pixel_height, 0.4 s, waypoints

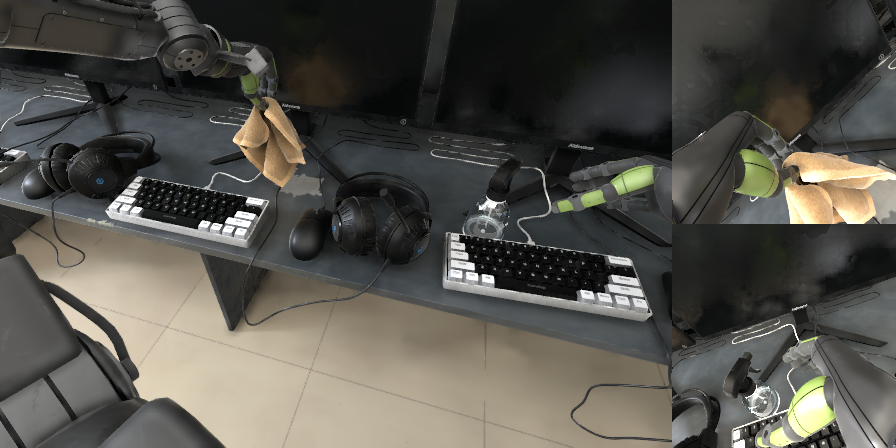R 330 321 406, -64 63 44, 65 14 75, 90, tips 15 -6 124, 21 99 125, 4 99 125, -13 100 122, -28 100 105. L -130 299 643, 6 94 32, -43 32 -85, 0, tips 20 -38 124, 22 -56 125, 5 -49 120, -12 -48 117, -25 -51 106. Camera 478, 0 69 73, 100 0 0

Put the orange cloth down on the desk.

R572191157500500500501t500500500i500500499m500500500r500499500l500500500 L230089197499501501500t500494498i499508497m500501500r500500500l500500500
